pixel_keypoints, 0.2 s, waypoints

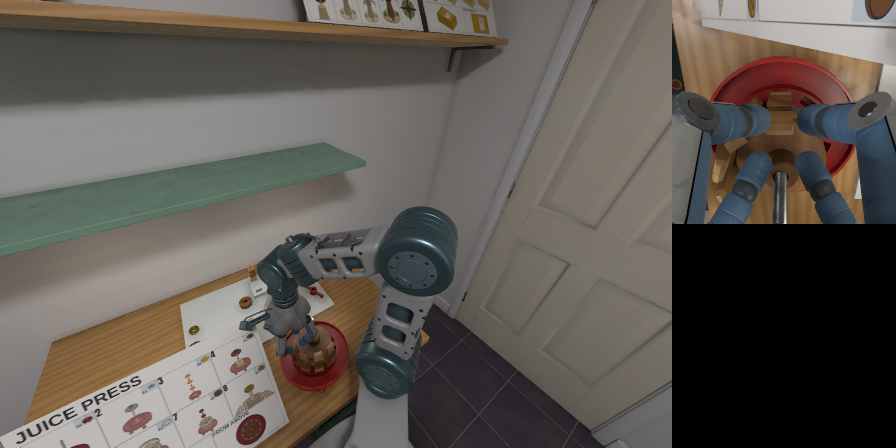R -116 305 646, 0 83 55, 19 -54 82, 34, tips 0 -27 157, 26 0 157, 0 26 158, -27 0 157. Base. Camera 781, 0 -83 -55

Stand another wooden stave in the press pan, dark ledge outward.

R445614510446674502454643512t500500500i500500500m500501499r500500500 B500500500
